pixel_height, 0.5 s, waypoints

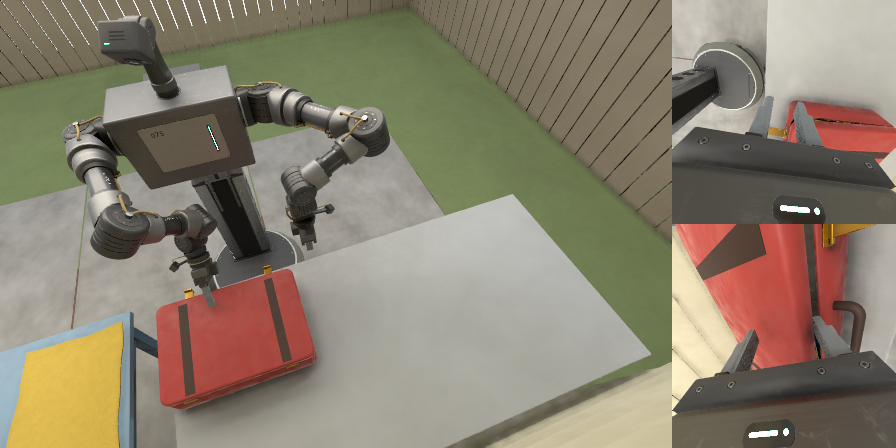R -430 1013 420, 22 74 -63, -24 67 70, 76. L -120 943 585, 0 100 0, 23 0 -97, 30. Base. Camera 1146, -2 82 57, 100 3 0

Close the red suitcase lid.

R212297132500500500499 L308241202 B500500500
